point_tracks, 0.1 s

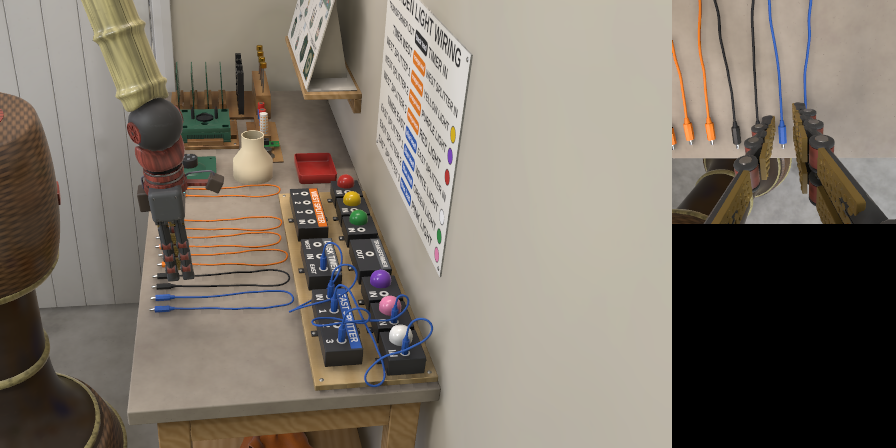R -273 72 1325, 2 81 58, 15 57 -81, 19. Base. Camera 831, 5 -86 -51
0: (169.3, 207.4, 1.256)
1: (179.4, 257.2, 1.341)
2: (178.9, 270.9, 1.310)
base: (0.000, 0.000, 0.000)

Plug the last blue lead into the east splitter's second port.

0: (169.7, 210.6, 1.275)
1: (172.3, 262.9, 1.353)
2: (171.7, 275.4, 1.320)
